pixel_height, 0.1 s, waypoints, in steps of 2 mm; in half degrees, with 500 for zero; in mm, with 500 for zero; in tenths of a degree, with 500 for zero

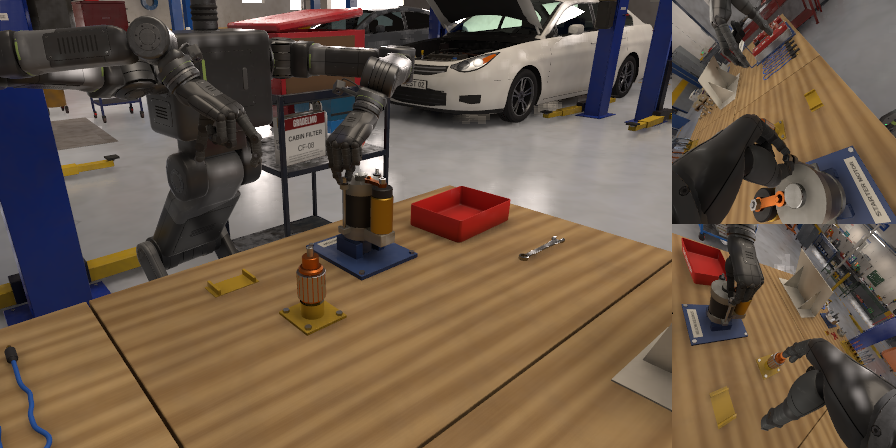R -199 231 871, 0 100 0, 97 0 -23, 93, tips 15 -7 124, 23 101 125, 6 101 126, -10 40 66, -21 39 60. L 11 317 1013, 0 100 0, 66 0 75, 1, tips 14 -35 124, 16 -58 126, 6 -44 69, -10 -40 62, -21 -39 55. Base. Camera 1312, -1 39 92, 100 2 0

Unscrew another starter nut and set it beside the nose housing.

R226156540500500500499t500500499i500500500m500500500r501500500l500500501 L342176498499426500499t503487496i502515495m500500495r500499495l500499497 B500500500
